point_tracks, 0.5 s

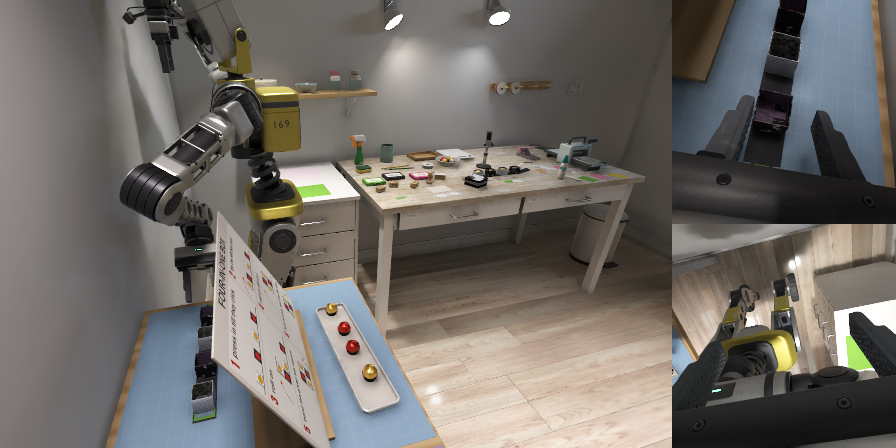R -510 -476 1107, 1 90 44, -28 -42 86, 110. L -314 168 859, 21 90 -39, -97 12 -23, 52. Base. Camera 1372, -1 -90 -44
0: (158.7, 21.5, 1.053)
1: (165.0, 67.7, 1.051)
2: (169.9, 65.4, 1.163)
10: (199.0, 247.1, 0.906)
11: (185.8, 296.6, 0.851)
12: (217.9, 291.5, 0.868)
base: (0.000, 0.000, 0.000)

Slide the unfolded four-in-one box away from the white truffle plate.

0: (158.7, 21.5, 1.053)
1: (165.0, 67.8, 1.051)
2: (169.9, 65.4, 1.163)
10: (205.2, 264.1, 0.924)
11: (191.8, 312.5, 0.860)
12: (223.5, 307.2, 0.876)
